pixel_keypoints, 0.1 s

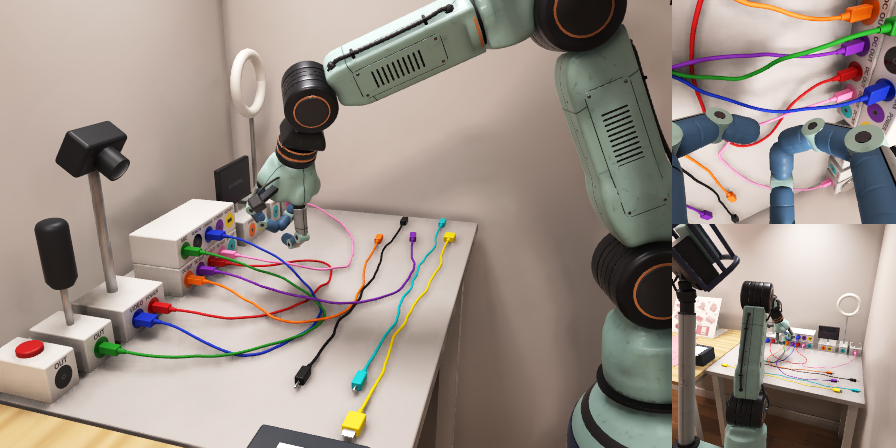R -94 9 956, -23 72 66, -50 -67 55, 11, tips 0 -28 133, 6 1 133, -5 1 133. Base. Camera 446, -2 -94 -35

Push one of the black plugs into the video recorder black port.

R472412540464500543458484540t500499499i498501499m502501499 B500500500
